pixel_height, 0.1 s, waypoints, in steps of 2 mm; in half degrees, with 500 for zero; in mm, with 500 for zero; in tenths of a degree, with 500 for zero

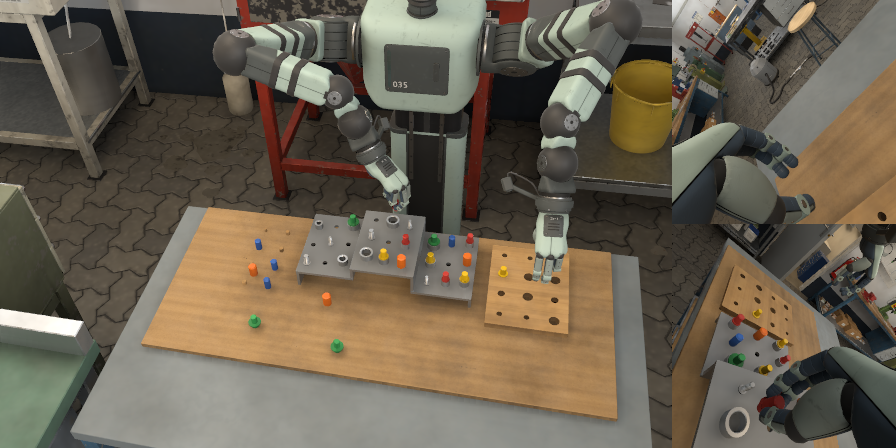R 48 1091 1138, 0 100 0, 70 0 -71, 7, tips 13 30 105, 20 50 105, 6 49 105, -8 36 49. L 304 1049 896, -1 100 0, 14 0 99, 26, tips 12 -19 104, 20 -58 105, 5 -59 105, -8 -34 55. Base. Camera 2103, -5 71 70, 100 7 0

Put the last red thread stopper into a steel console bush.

R379201503500506500493t500506498i499497499m500497499r500500500 L539268526500500500501t500500500i500499500m500501500r500500500 B500500500
